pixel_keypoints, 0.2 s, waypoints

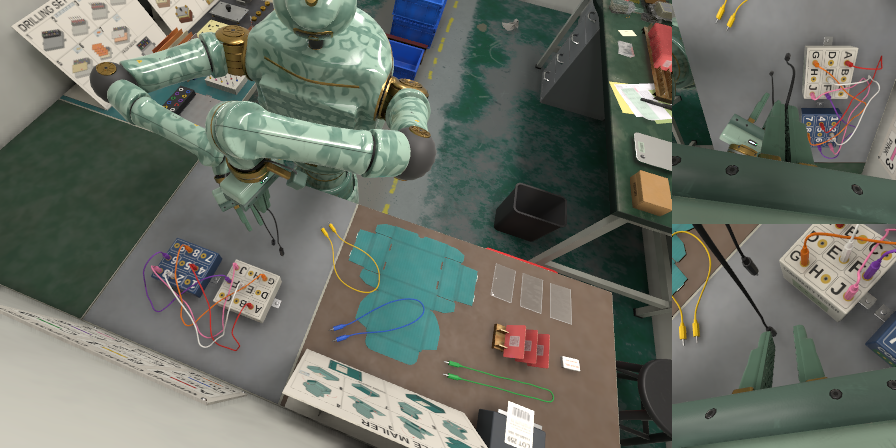R -219 -2 821, 29 82 50, -83 47 -30, 21. L -148 -39 623, -6 45 89, -55 73 -40, 2. Base. Camera 875, 6 -45 -89

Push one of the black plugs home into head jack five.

R402448530429499528415510528 L415420516423476515428468511 B500500500
